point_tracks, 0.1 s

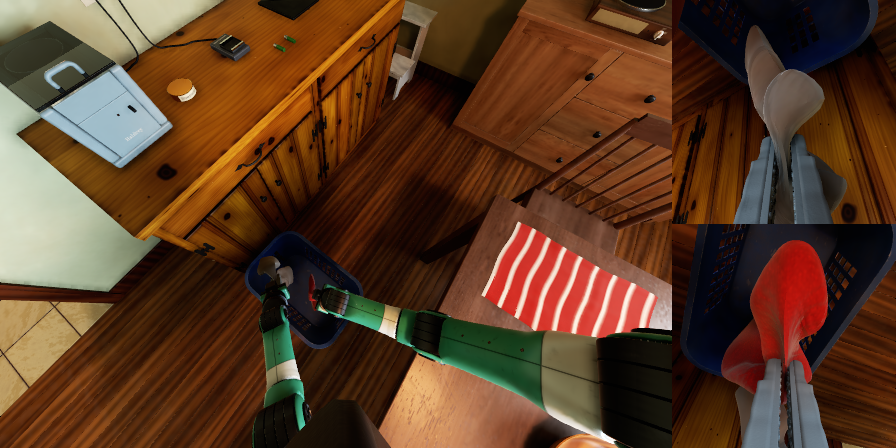R -67 261 814, -30 22 93, -35 88 -33, 5. L -216 195 806, -24 -22 95, -92 37 -14, 10. Base. Camera 1455, 0 -36 -93
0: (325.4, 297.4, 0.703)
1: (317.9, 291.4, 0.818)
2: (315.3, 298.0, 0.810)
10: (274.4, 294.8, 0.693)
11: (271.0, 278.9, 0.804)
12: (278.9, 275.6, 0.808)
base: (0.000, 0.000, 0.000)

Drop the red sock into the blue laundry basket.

0: (322.1, 299.1, 0.722)
1: (316.8, 294.8, 0.837)
2: (314.9, 300.2, 0.830)
10: (274.5, 294.8, 0.692)
11: (271.7, 278.7, 0.804)
12: (278.5, 275.8, 0.808)
